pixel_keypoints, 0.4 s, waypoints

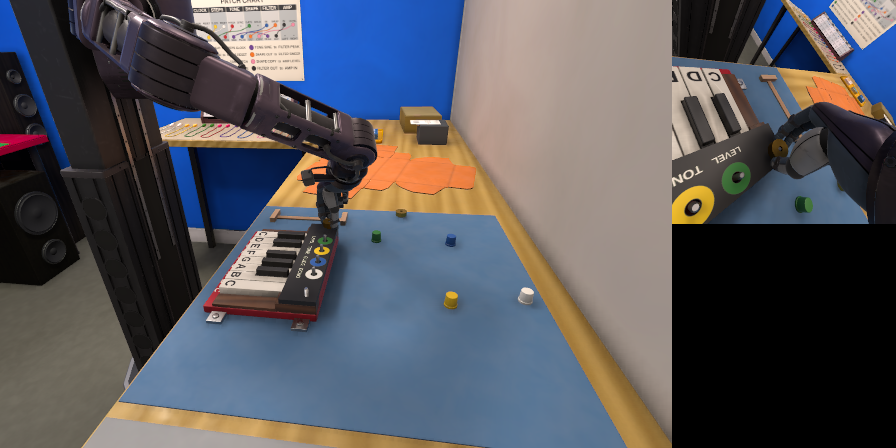R -12 -6 714, 2 89 46, -34 -42 84, 17, tips 9 25 104, 21 54 105, 6 54 105, -8 34 53, -18 33 48. Base. Camera 374, -2 -89 -46

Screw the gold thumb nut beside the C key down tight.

R491407500491498509495491491t508527488i497485494m499486493r500500497l500500497 B500500500
